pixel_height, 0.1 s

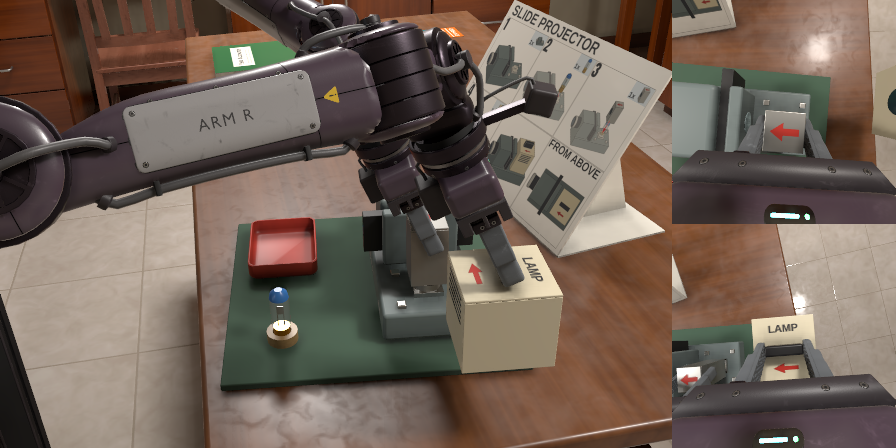R 146 418 626, 41 91 2, 6 0 -100, 49. L 94 499 805, 39 92 2, 5 0 -100, 46. Base. Camera 639, -2 51 86, 100 4 0

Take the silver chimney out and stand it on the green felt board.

R501254222500500500490 L427202182500500501495 B500500500
